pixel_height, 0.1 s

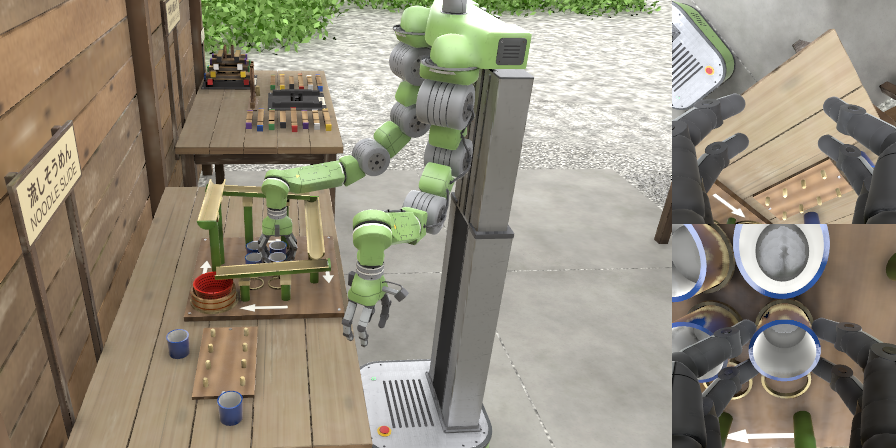R -156 1014 1679, 0 100 0, 100 0 8, 43, tips 18 -29 146, 18 30 147, -18 31 147, -18 -29 147. L 92 860 1120, 0 100 0, -53 0 -85, 62, tips 18 39 146, 18 -39 146, -18 -39 146, -18 39 146. Base. Camera 1086, 1 47 88, 100 -3 0

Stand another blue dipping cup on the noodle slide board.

R277256071500500500503t500499500i500502500m500502500r500499500 L365328226500500500501t500499500i500500500m500500500r500500500
